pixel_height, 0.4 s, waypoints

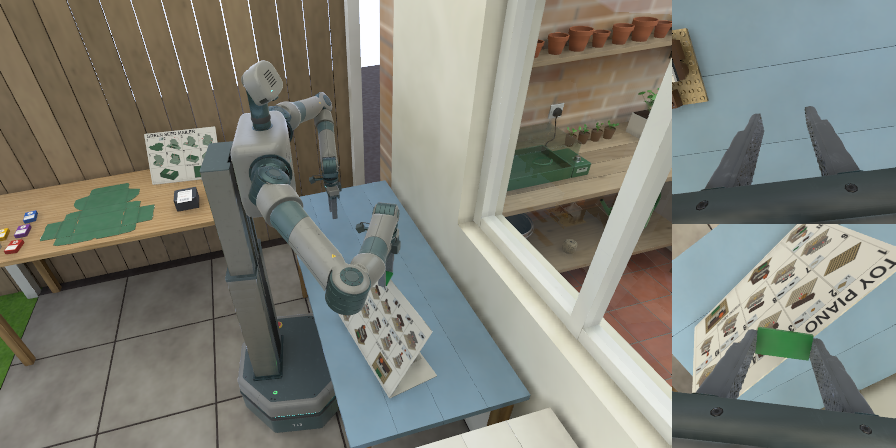R 101 1045 1070, 0 100 -1, 44 0 90, 63. L -93 1210 1686, 0 100 0, -24 0 97, 50. Base. Camera 1358, -4 60 80, 100 7 0

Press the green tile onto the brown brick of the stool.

R364246313500475501490 L332212148500500500500 B500500500
